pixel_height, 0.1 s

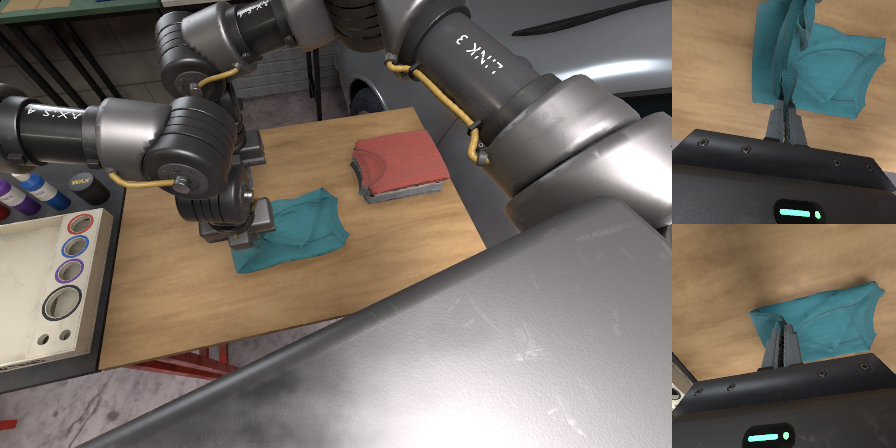R -193 514 401, -1 100 4, 98 0 22, 4. L -164 514 273, -5 97 24, 98 0 22, 4. Base. Head -25 60. Camera 635, 0 87 50, 100 0 0

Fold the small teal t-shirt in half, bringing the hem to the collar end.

R234184122501495501496 L241237121500495500496 B500500483
